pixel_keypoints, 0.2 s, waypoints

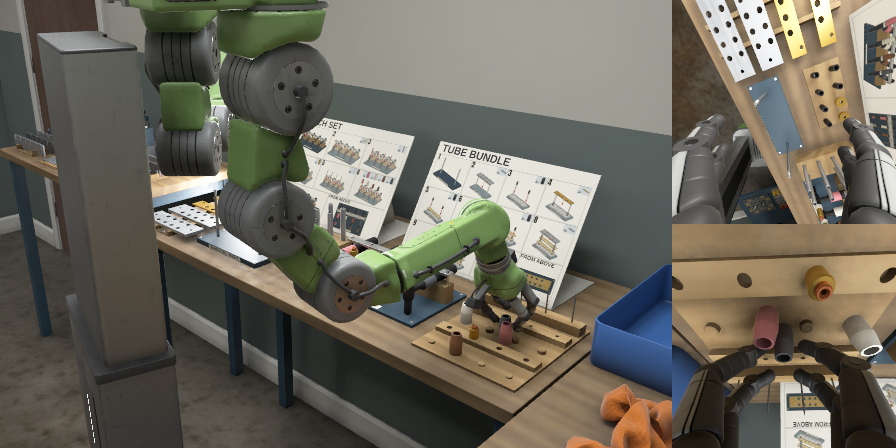R 337 175 1319, 34 70 63, -70 -25 67, 32, tips 19 -24 146, 18 24 147, -18 19 145, -18 -19 145. L -256 -159 1716, 0 93 36, 92 -14 37, 126, tips 18 74 147, 18 -74 147, -18 -74 147, -18 74 147. Base. Camera 1529, 0 -93 -35

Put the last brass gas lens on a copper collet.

R660569498686637497659622500t500499500i500501500m500505501r500495501 L396334500426400500370410500 B500500500
